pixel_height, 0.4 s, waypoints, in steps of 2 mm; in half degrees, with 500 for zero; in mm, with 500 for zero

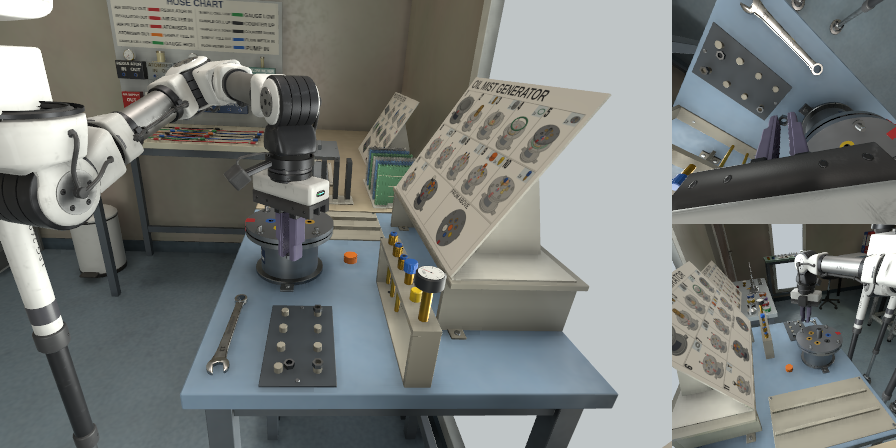R -58 279 529, 1 100 -1, -82 1 58, 12. Camera 1237, 2 40 92, 100 -5 0

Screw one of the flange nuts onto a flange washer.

R264209499500408501497
